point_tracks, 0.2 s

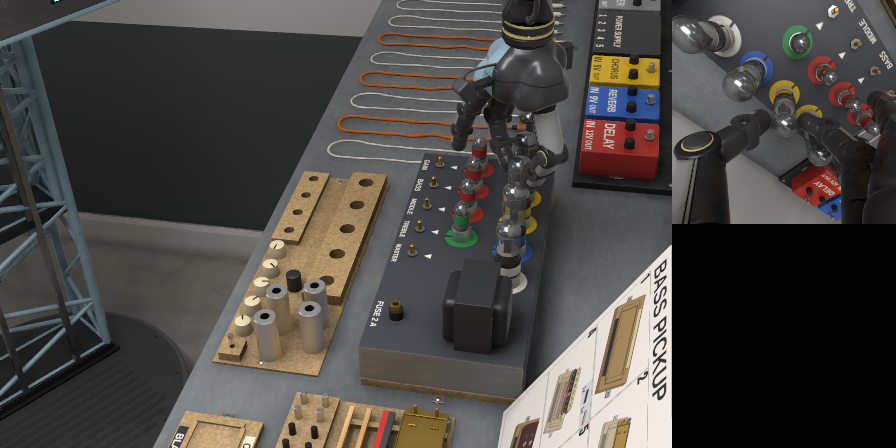R 234 -75 1296, 6 80 59, -46 -51 73, 28, tips 0 -26 175, 30 95 176, 0 25 178, -30 95 177. Camera 867, -7 -80 -59
0: (524.1, 79.4, 1.225)
1: (530.8, 172.3, 1.279)
2: (508.6, 154.8, 1.314)
3: (0.000, -0.026, 0.175)
4: (0.030, 0.095, 0.176)
5: (0.000, 0.025, 0.178)
6: (-0.030, 0.095, 0.177)

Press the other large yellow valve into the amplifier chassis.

0: (521.6, 58.5, 1.206)
1: (529.3, 154.3, 1.258)
2: (505.1, 135.9, 1.296)
3: (0.000, -0.029, 0.174)
5: (0.000, 0.026, 0.177)
